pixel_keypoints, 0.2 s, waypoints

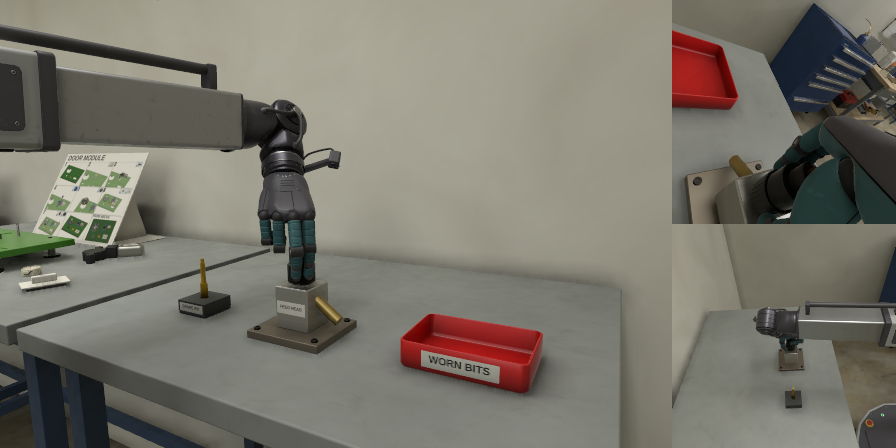R -51 60 676, 2 99 15, 18 14 -97, 39, tips 15 20 122, 23 74 123, 6 74 123, -9 31 79, -18 32 70. Base. Camera 264, -2 -99 -16

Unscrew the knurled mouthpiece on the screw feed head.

R461436500464555494463567505t500504500i500495500m500495500r500500499l501499499 B500500500
